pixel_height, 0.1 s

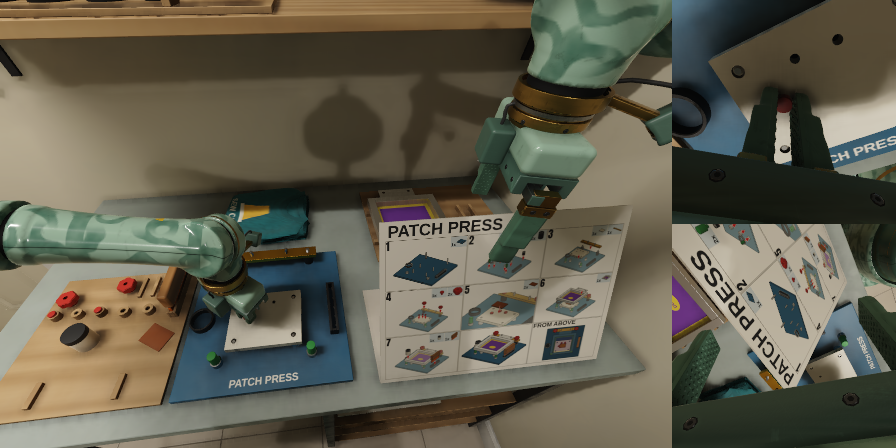R 192 226 243, 0 100 0, -19 0 -98, 110. L -175 493 246, 0 100 0, 85 0 -52, 12. Base. Camera 551, 0 71 71, 100 0 0

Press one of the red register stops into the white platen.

R490214325 L245312060500500500488 B500500500
